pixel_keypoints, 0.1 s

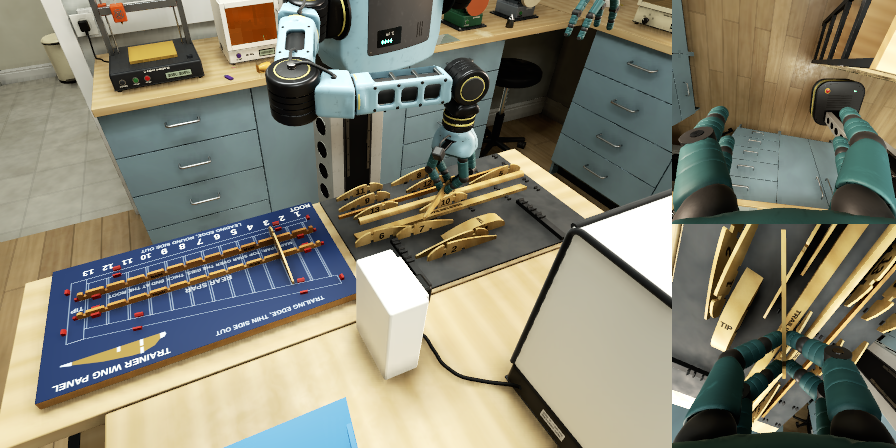R 239 -89 900, 4 75 66, -82 -35 45, 0, tips 19 -7 130, 19 7 131, -19 7 131, -19 -7 131. L 681 -526 1133, 3 75 66, -83 38 -40, 112, tips 19 66 131, 19 -66 131, -19 -66 131, -19 66 131. Base. Camera 1482, -3 -75 -66

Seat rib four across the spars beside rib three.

R588371484587448487578445484t500511495i500482491m500482490r500518490 L768138500736214500765200500 B500500500
